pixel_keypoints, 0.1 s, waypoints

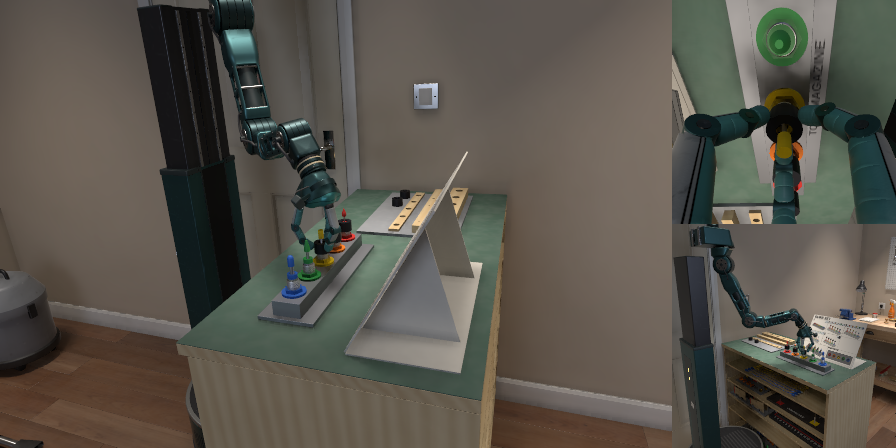R -32 41 1038, 7 94 33, -60 -22 77, 32, tips 0 -24 152, 21 12 152, -22 12 152. Base. Camera 1332, -7 -94 -33

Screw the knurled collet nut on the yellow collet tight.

R480448499496529503474522497t500497500i502501500m498501500 B500500500
